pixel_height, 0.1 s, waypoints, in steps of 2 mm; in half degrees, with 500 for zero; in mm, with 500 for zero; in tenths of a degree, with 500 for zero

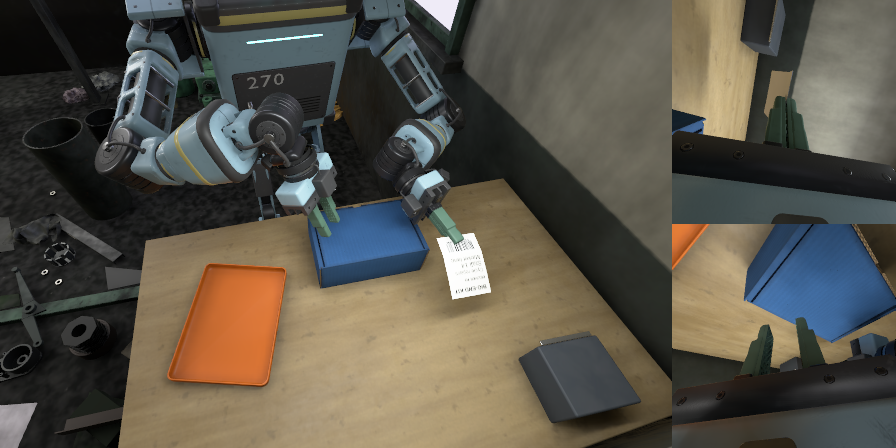R 0 469 373, 38 91 -18, 42 0 91, 28. L 238 479 352, 49 18 -85, 4 -98 -19, 0. Base. Camera 1483, 2 78 62, 100 -3 0

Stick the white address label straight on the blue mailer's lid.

R328223507500500500500 L439230503501501501499 B500500500
